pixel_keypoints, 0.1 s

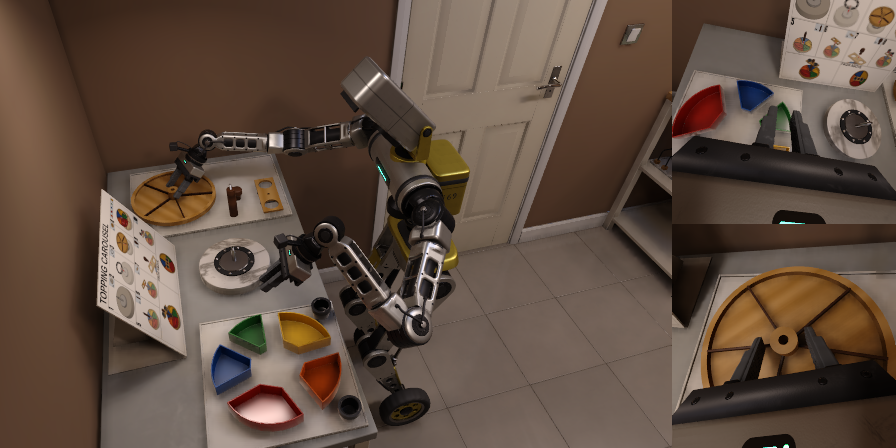R -550 -117 1780, -60 78 19, -55 -58 60, 56. L -167 139 1249, -73 59 35, -19 -67 72, 20. Base. Camera 1188, 3 -74 -68

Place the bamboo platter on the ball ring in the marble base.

R357406501342457501334439501 L465543500 B500500500
